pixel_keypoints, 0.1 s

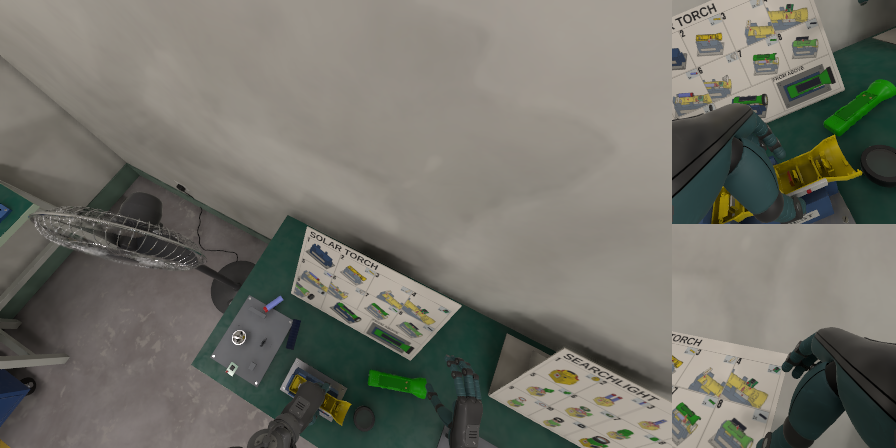R 239 346 683, -19 -46 87, 38 -85 -37, 80, tips 15 -1 124, 21 94 125, 4 95 125, -12 95 122. L -38 462 783, 23 44 87, -44 84 -31, 32, tips 16 -14 124, 15 -79 125, 6 -43 72, -10 -40 64. Base. Head 6 69. Camera 1788, 0 -36 -93

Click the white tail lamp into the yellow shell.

R633807500593744498613704502t500500500i500500500r500500500 L471767500479778498490744501t500500500i500499500m500500502r500500502 B500500500 E500500
